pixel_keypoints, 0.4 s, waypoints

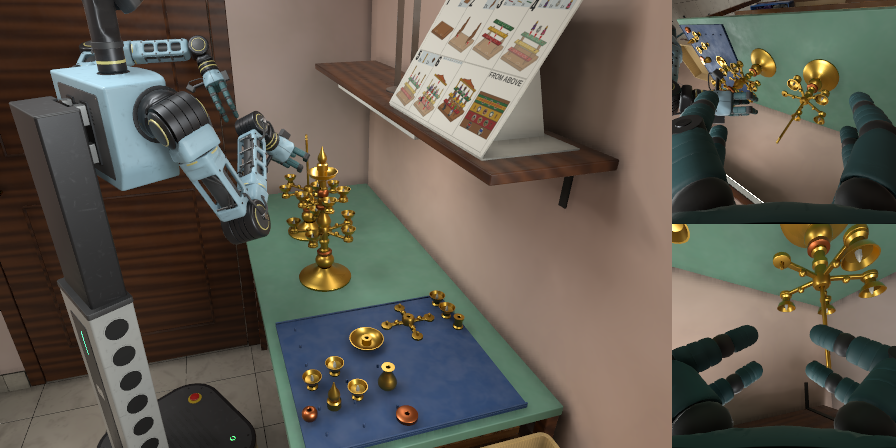R -113 -181 1441, 52 36 77, -71 -32 63, 39, tips 19 -27 112, 19 28 112, -19 27 112, -19 -27 112. L -350 -366 1527, 42 91 -2, -7 5 100, 112, tips 19 66 131, 19 -66 131, -19 -66 131, -19 66 131. Base. Camera 782, -1 -89 -45

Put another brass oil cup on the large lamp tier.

R471338397500366417485362409t500500500i500500500m500500500r500500500 L376280500395338500388321500 B500500500
